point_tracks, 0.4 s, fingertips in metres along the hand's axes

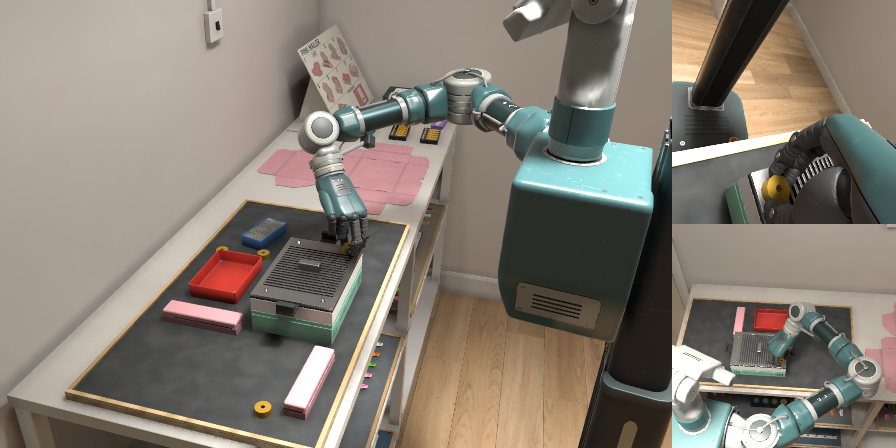R 26 39 1255, -1 88 48, 47 42 -78, 18, tips 14 29 124, 24 62 125, 6 61 125, -10 43 56, -22 42 51. Base. Camera 743, 2 -88 -48
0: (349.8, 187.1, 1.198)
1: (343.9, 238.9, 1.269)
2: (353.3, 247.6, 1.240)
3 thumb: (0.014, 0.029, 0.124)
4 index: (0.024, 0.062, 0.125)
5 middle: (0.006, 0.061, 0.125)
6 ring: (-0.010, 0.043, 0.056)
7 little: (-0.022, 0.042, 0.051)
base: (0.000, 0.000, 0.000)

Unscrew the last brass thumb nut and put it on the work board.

0: (349.6, 186.3, 1.197)
1: (344.0, 240.2, 1.261)
2: (353.1, 244.5, 1.247)
3 thumb: (0.015, 0.032, 0.123)
4 index: (0.024, 0.061, 0.124)
5 middle: (0.006, 0.059, 0.124)
6 ring: (-0.010, 0.043, 0.055)
7 little: (-0.021, 0.042, 0.051)
